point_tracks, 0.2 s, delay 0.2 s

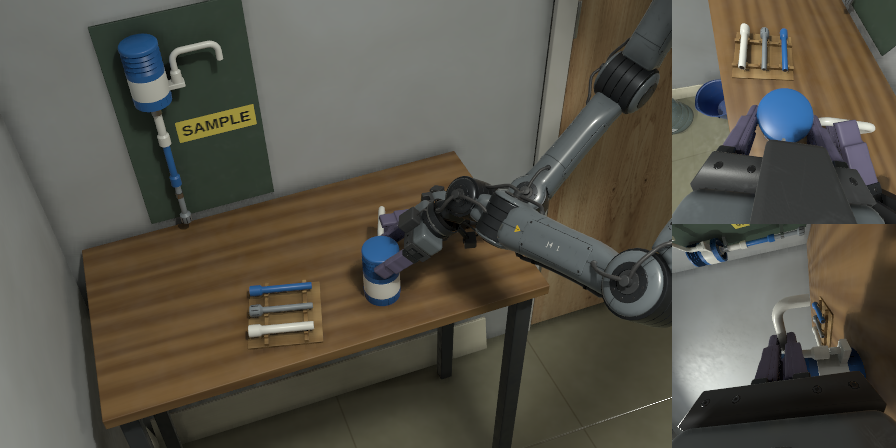R 97 1 1530, -98 14 -16, -1 72 69, 11. L 91 58 1471, -67 48 57, 10 -69 71, 68. Base. Camera 1947, -7 -72 -69
0: (445.0, 214.9, 1.548)
1: (385.8, 217.9, 1.519)
2: (385.0, 229.4, 1.540)
10: (432.2, 223.1, 1.403)
11: (385.6, 237.4, 1.503)
12: (382.8, 271.8, 1.440)
base: (0.000, 0.000, 0.000)

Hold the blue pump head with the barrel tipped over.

0: (445.0, 214.1, 1.551)
1: (386.0, 219.3, 1.524)
2: (385.4, 226.7, 1.538)
10: (432.2, 224.2, 1.404)
11: (385.6, 240.4, 1.500)
12: (383.1, 270.9, 1.444)
